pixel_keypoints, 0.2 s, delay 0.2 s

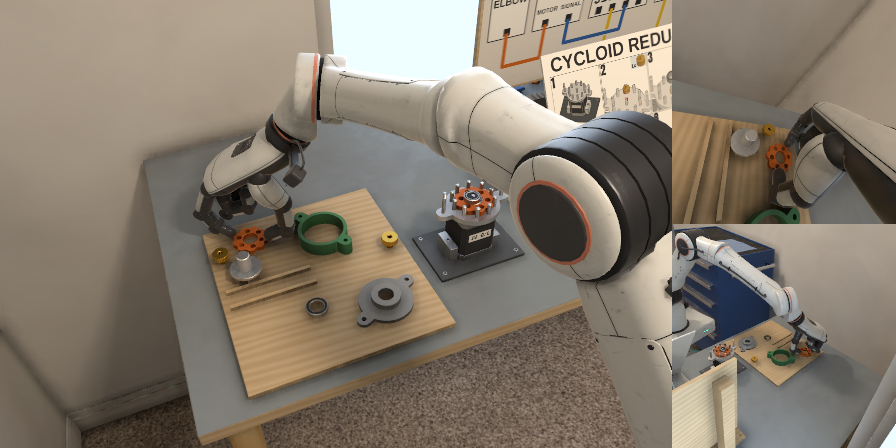R -136 20 912, 7 73 68, -98 -7 17, 28, tips 22 33 159, 23 99 160, 9 64 89, -14 61 79, -31 59 72. Camera 635, -7 -74 -67

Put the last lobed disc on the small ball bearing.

R401417487426507489406505486t502516495i502486495m500500501r500500499l501500500
